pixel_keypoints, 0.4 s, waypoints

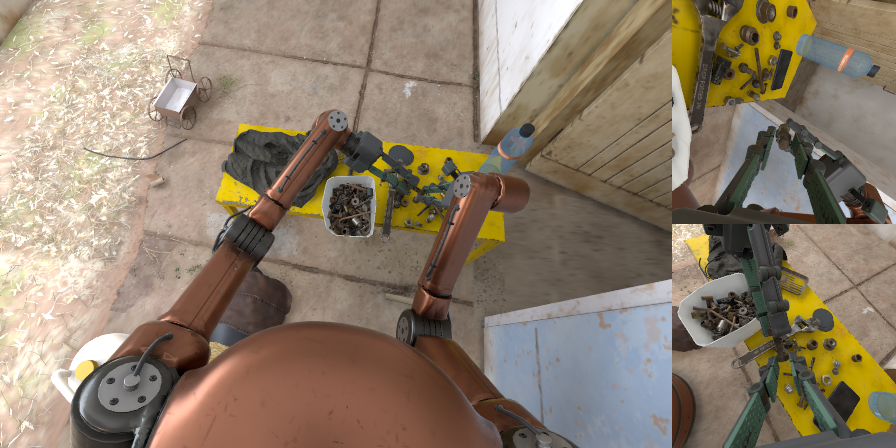R 258 -84 899, -31 -8 95, 48 -87 8, 20. L 198 -117 896, 83 49 28, 48 -38 -79, 31. Camera 1421, 0 -36 -93

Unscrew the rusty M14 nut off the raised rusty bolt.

R618454500588460500591450499 L535402501573432507565441495
